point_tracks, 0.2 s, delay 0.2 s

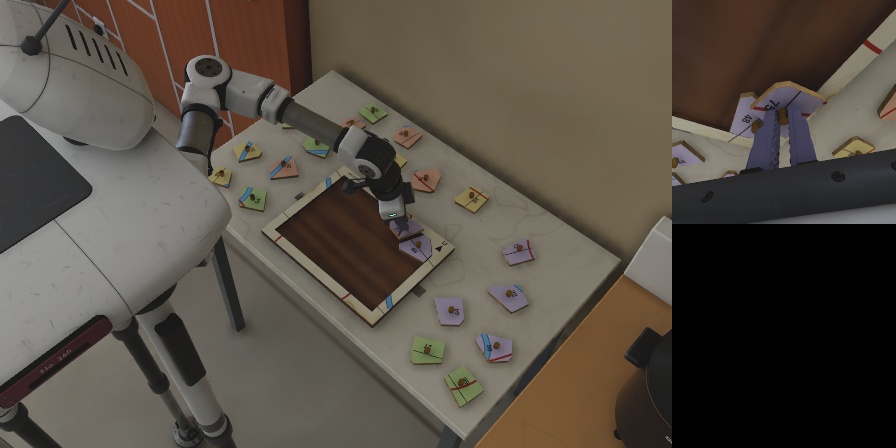R 147 -4 1446, 32 55 77, -1 -81 59, 11. Base. Camera 1223, -1 -59 -81
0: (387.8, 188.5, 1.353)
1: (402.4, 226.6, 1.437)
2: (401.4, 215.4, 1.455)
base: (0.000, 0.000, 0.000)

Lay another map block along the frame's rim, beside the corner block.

0: (386.7, 190.9, 1.361)
1: (401.0, 226.8, 1.447)
2: (400.4, 219.4, 1.459)
